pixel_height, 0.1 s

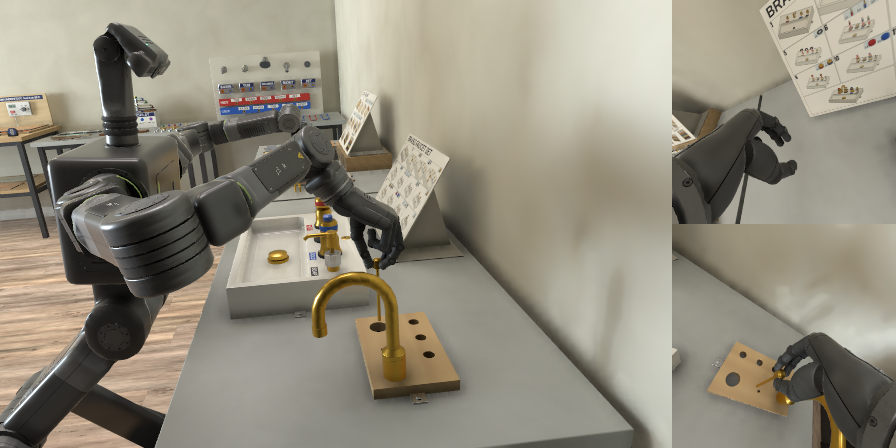R 49 338 764, 1 100 0, 100 -1 -3, 8, tips 15 35 125, 24 58 126, 7 57 125, -10 41 58, -22 41 53. L -55 368 1546, 0 100 0, -88 0 -48, 29, tips 15 -25 125, 23 -69 125, 7 -69 125, -10 -40 66, -21 -39 60. Base. Camera 519, -2 33 94, 100 6 0

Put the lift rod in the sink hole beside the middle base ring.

R370238201500498500492t502510497i498493498m499496499r500501499l500500499 L325174151500500500499t500500500i500501500m500501500r500499499l500500500 B500500500
